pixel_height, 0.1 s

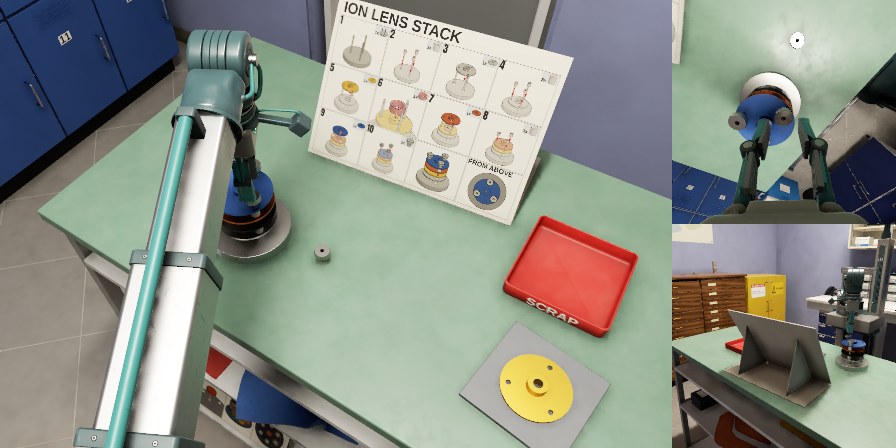R -156 675 622, 0 100 0, 0 0 -100, 37. Camera 845, -2 78 62, 100 3 0

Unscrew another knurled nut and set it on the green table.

R249188153500500500497
